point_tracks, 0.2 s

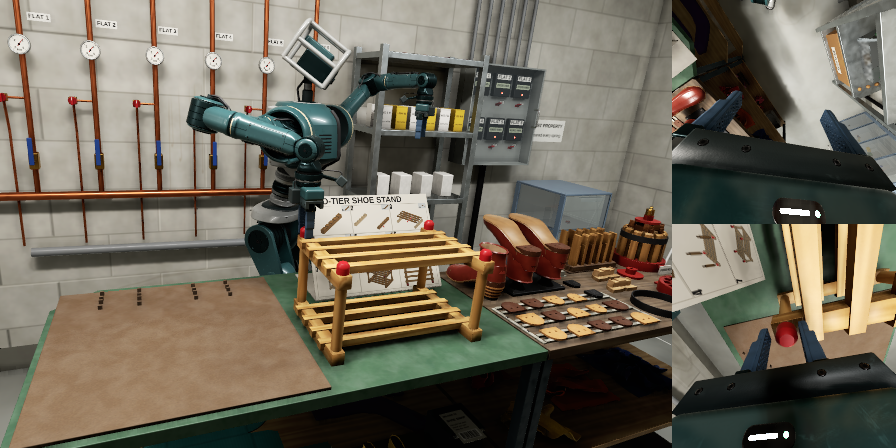R -77 19 1169, -7 96 29, 38 29 -88, 40. L 340 -360 1860, -7 96 28, 33 -25 91, 110. Base. Camera 578, 7 -96 -28
0: (307.1, 184.0, 1.134)
1: (301.0, 226.8, 1.195)
2: (308.5, 234.0, 1.143)
10: (423.0, 103.1, 1.826)
11: (421.9, 132.6, 1.920)
12: (416.7, 134.9, 1.801)
base: (0.000, 0.000, 0.000)

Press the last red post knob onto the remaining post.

0: (307.1, 179.2, 1.130)
1: (301.0, 222.5, 1.191)
2: (308.6, 229.5, 1.138)
10: (423.0, 103.2, 1.826)
11: (421.9, 132.7, 1.919)
12: (416.7, 135.0, 1.801)
